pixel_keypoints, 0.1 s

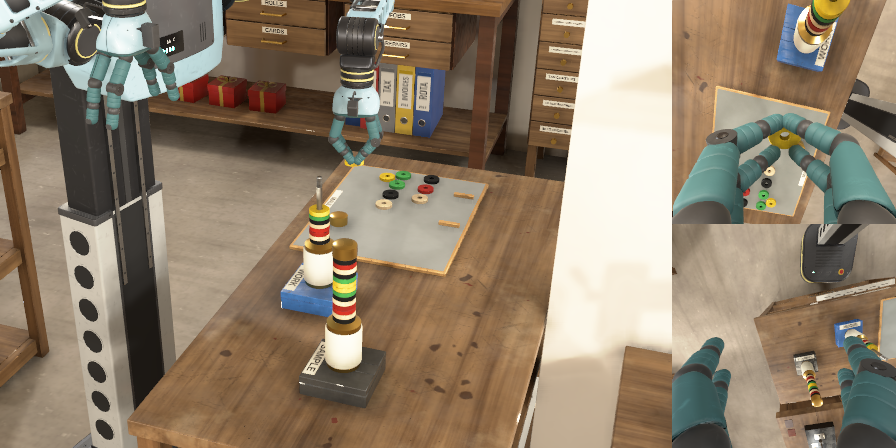R -290 -174 1385, -1 88 47, 52 -40 76, 112, tips 19 -66 131, 19 66 131, -19 66 131, -19 -66 131. L 35 -127 1776, -2 92 39, -99 -6 10, 0, tips 20 5 127, 19 -7 128, -19 -11 129, -19 13 131. Base. Camera 953, 1 -88 -47

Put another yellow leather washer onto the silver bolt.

R291197500t500500500i500500500m500500500r500500500 L503284467496382467508383467t499493496i500515492m500517492r500479490 B500500500
